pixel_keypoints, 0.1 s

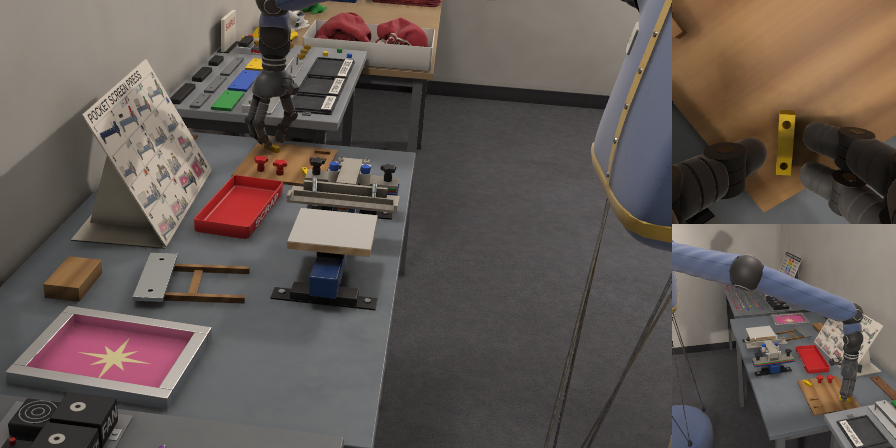R -162 -222 2257, -5 91 42, -75 24 -62, 24, tips 0 -24 177, 15 22 178, -15 22 178. Base. Camera 801, 5 -91 -42

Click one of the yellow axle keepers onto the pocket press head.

R437306502443372503428377501t500500500i500500500m500500499 B500500500
